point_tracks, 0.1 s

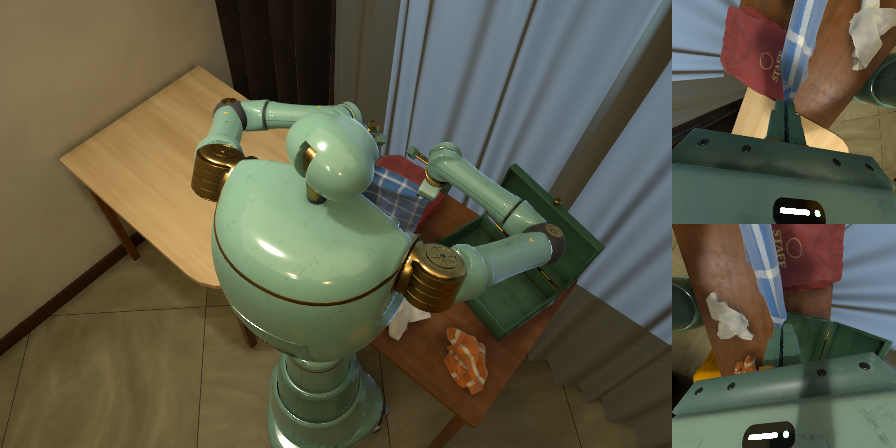R 251 -86 1470, -3 29 96, 51 -82 26, 2. L 63 -174 1524, 22 40 89, -45 85 -28, 2. Base. Camera 1615, 2 -54 -84
0: (436.2, 175.0, 1.355)
1: (425.3, 194.7, 1.467)
2: (429.0, 188.2, 1.473)
10: (349.1, 138.2, 1.417)
11: (355.6, 164.6, 1.521)
12: (359.1, 158.1, 1.527)
base: (0.000, 0.000, 0.000)

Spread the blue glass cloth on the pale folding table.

0: (435.0, 176.3, 1.351)
1: (424.7, 195.6, 1.463)
2: (428.1, 189.6, 1.468)
10: (347.6, 139.2, 1.413)
11: (354.3, 165.0, 1.517)
12: (357.5, 159.0, 1.523)
base: (-0.045, 0.008, -0.013)
